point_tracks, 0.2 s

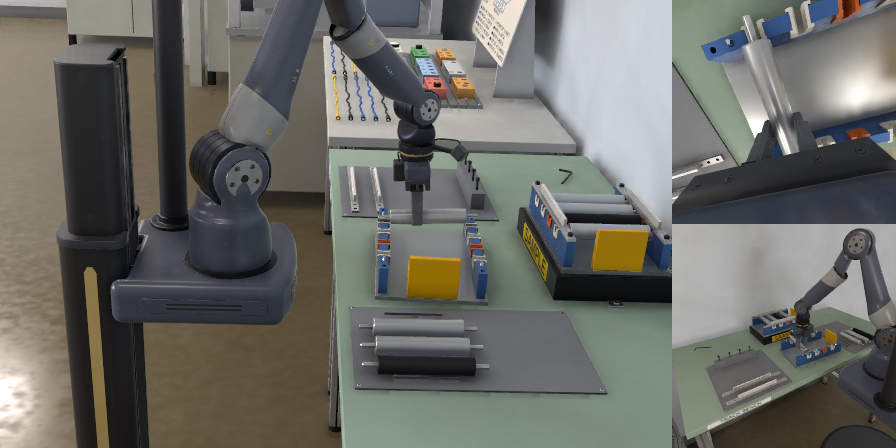R 158 -17 1777, 3 92 40, -4 40 -92, 29. Base. Camera 756, 4 -92 -40
0: (415.8, 156.6, 1.729)
1: (415.1, 209.6, 1.799)
2: (416.0, 219.3, 1.755)
base: (0.000, 0.000, 0.000)

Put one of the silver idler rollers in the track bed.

0: (415.4, 159.5, 1.731)
1: (414.7, 215.1, 1.788)
2: (415.1, 219.1, 1.769)
